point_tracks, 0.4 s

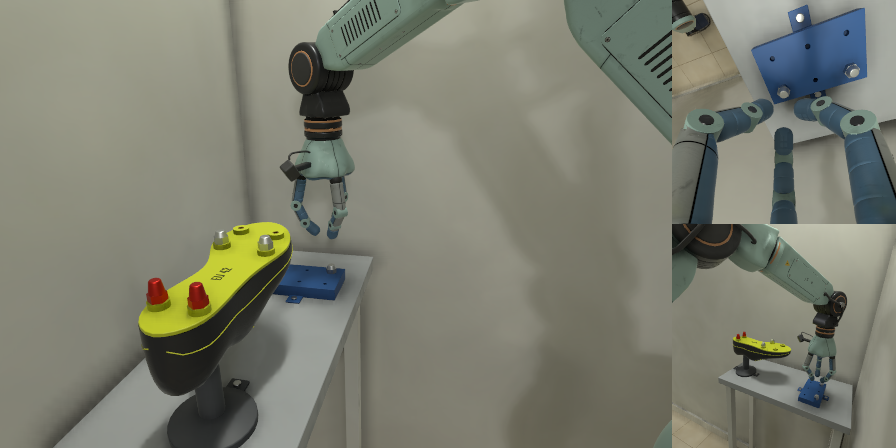R -16 5 741, 2 94 34, -46 -29 84, 22, tips 0 -19 147, 16 9 147, -17 9 147. Base. Camera 368, -3 -94 -34
0: (323.2, 154.9, 0.700)
1: (331.3, 229.5, 0.724)
2: (320.2, 222.1, 0.759)
3: (0.000, -0.019, 0.147)
4: (0.016, 0.009, 0.147)
5: (-0.017, 0.009, 0.147)
base: (0.000, 0.000, 0.000)

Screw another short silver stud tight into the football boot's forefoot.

0: (327.2, 178.4, 0.722)
1: (338.3, 249.1, 0.749)
2: (321.2, 242.9, 0.777)
5: (-0.016, 0.010, 0.147)
